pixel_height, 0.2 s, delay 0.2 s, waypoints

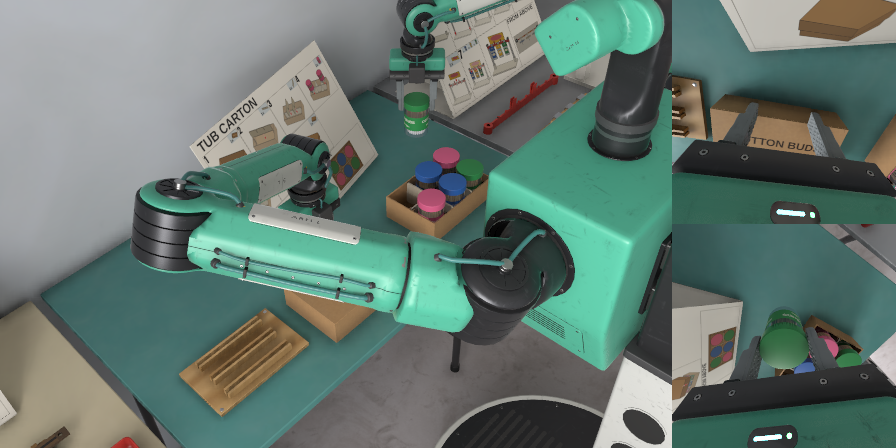R 115 864 1285, 0 100 0, 100 0 -9, 54. L -104 951 961, 1 100 0, 70 0 71, 64. Base. Camera 1028, -4 68 73, 100 7 0

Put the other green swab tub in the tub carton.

R410123184500497500494 L313243078500501500500 B501500500
